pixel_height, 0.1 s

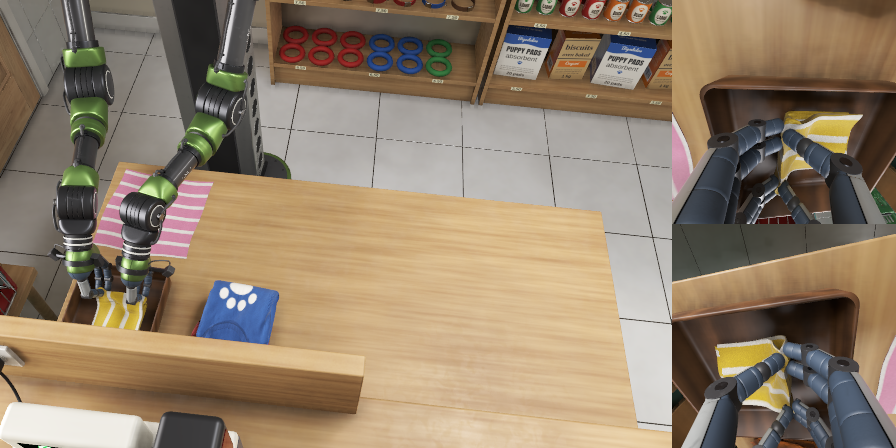R -509 1310 679, 11 99 -13, 17 11 98, 0, tips 0 -8 143, 12 8 145, -12 9 146. L -417 1310 667, -14 99 -9, -14 -11 -98, 0, tips 0 7 143, 12 -9 145, -12 -8 146. Base. Camera 1356, 3 83 56, 100 -4 0

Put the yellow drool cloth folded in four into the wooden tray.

R100287048508499498516t500490503i500509502m500508501 L139292047508501499515t500510503i500493502m500492501 B500500500
